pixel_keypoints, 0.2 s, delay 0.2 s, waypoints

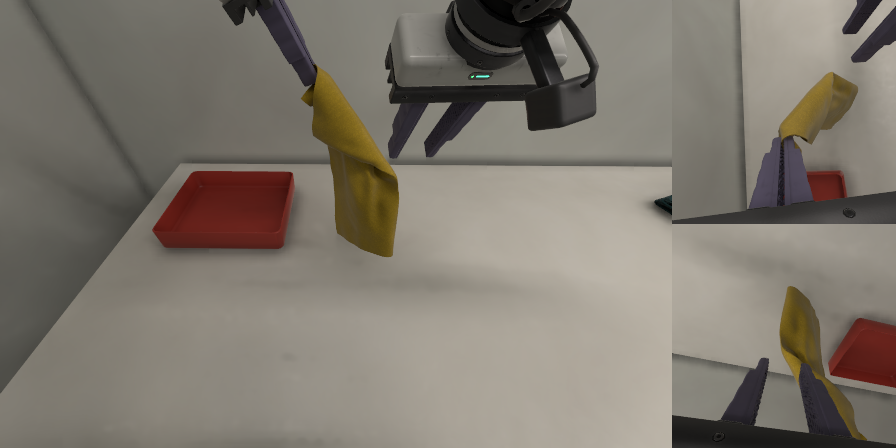R 105 -106 362, -5 22 97, -100 5 -6, 40. L -42 -228 399, 38 37 85, 3 91 -41, 3. Base. Head 0 45. Camera 1303, 0 -71 -71

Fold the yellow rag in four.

R631279497604386494560381494 L428122436472264467473245468 B500500500 E500500
